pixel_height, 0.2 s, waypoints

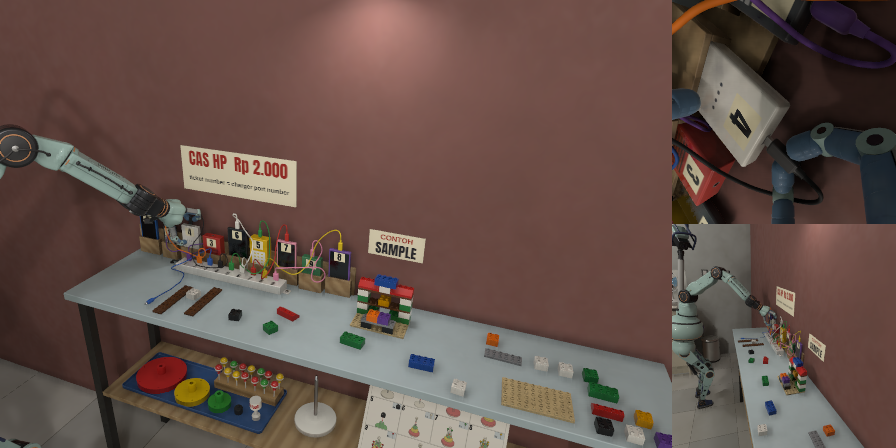R -480 673 1550, 37 58 73, 23 -82 53, 53, tips 0 -75 138, 9 6 129, -15 7 133. Base. Camera 829, 1 39 92, 100 -4 0

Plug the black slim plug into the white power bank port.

R191221153500500500485t500500500i494497496m507498496 B500500500
